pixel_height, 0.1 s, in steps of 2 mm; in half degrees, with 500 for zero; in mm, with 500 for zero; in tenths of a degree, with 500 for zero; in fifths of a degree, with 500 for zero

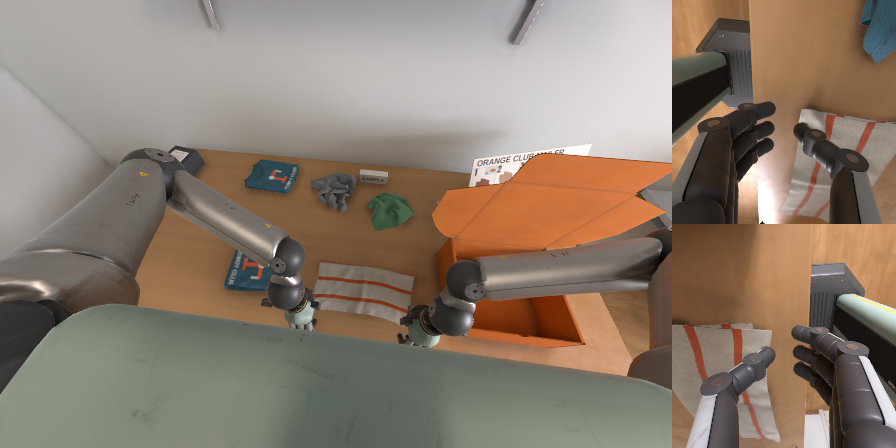R 205 697 88, -7 100 1, -12 0 -99, 18, tips 0 -19 145, 23 17 147, 0 17 147, -23 17 147. L -84 698 134, 9 100 -1, 12 -1 99, 20, tips 0 20 145, 23 -18 146, 0 -18 147, -23 -18 147. Base. Head 7 57. Camera 1565, 0 84 54, 100 0 0

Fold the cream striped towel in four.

R410325446500500500504t500499500i500501500m500501500r500501500 L307308446500500500503t500501500i500499500m500499500r500499500 B500500500 E500500
